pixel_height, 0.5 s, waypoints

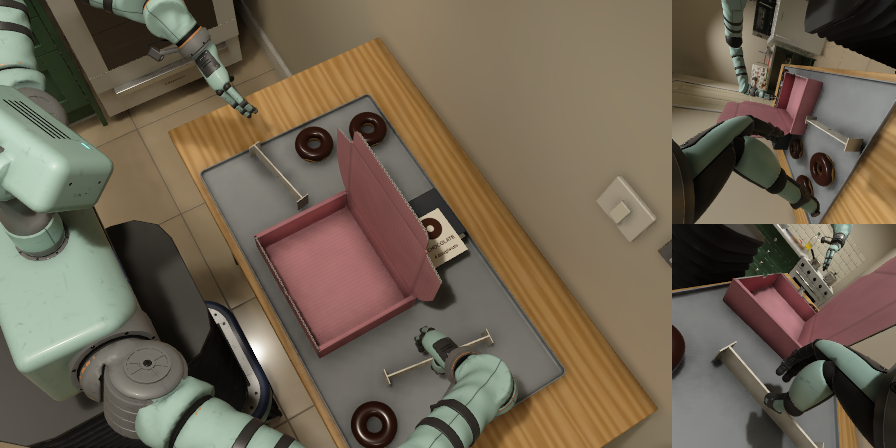R 181 1119 252, 0 100 0, -45 0 89, 26, tips 13 20 104, 18 58 105, 3 59 105. L -172 1016 735, 48 87 13, -44 12 89, 81, tips 13 10 103, 18 -89 104, 3 -89 105. Base. Camera 1192, 1 91 41, 100 -1 0

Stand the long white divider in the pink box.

R427358039500500500501t500500500i500500500m500500501 L239094175 B500500500
